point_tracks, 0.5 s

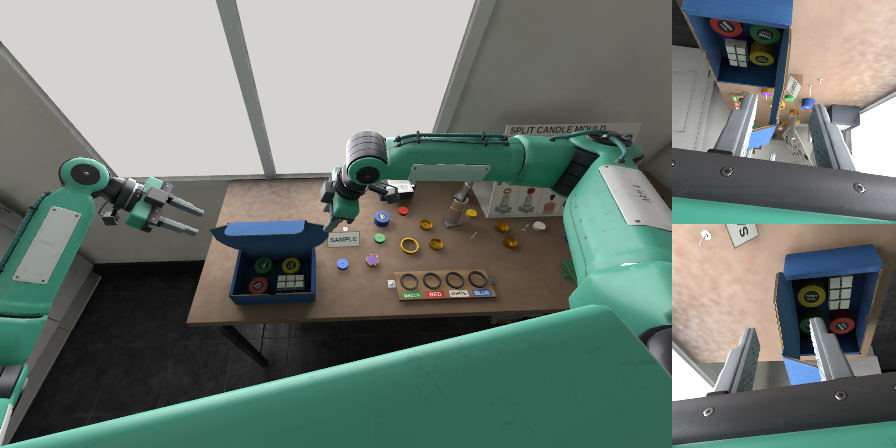R -18 -15 626, -34 48 81, 4 86 -50, 45. L -343 -6 636, 68 39 62, -4 -82 57, 46. Base. Head -12 52. Camera 708, 0 -61 -79
0: (346.6, 187.1, 0.529)
1: (327.2, 205.6, 0.642)
2: (328.0, 228.7, 0.610)
10: (136.9, 198.3, 0.562)
11: (197.2, 209.8, 0.655)
12: (190.0, 232.0, 0.617)
base: (0.000, 0.000, 0.000)
head: (-0.211, 0.907)

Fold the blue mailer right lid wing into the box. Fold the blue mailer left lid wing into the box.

0: (339.3, 194.2, 0.573)
1: (322.1, 215.8, 0.679)
2: (322.4, 232.2, 0.650)
10: (158.5, 207.1, 0.588)
11: (212.6, 219.6, 0.677)
12: (208.1, 236.0, 0.649)
head: (-0.210, 0.907)
